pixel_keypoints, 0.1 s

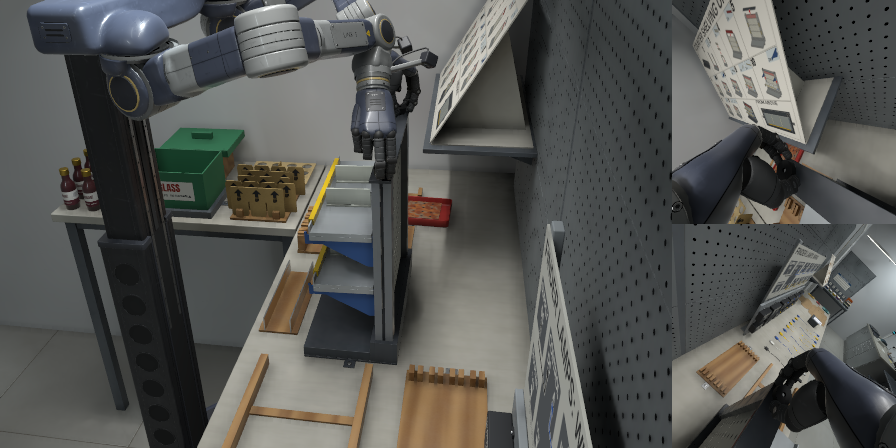R 86 -100 1186, 4 87 50, -1 50 -87, 21, tips 17 29 124, 24 64 125, 6 66 125, -10 43 56, -22 42 51. L 143 -256 1459, 3 87 50, -73 36 -58, 23, tips 20 -29 124, 24 -68 125, 6 -65 124, -9 -40 59, -21 -40 53. Base. Camera 912, -4 -87 -50

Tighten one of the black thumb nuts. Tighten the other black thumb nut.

R545320501545410495545420506t494511497i499498500m500491497r500500500l500500500 L564245501557327507569325494t492496499i499504499m501500500r500499498l500500499 B500500500
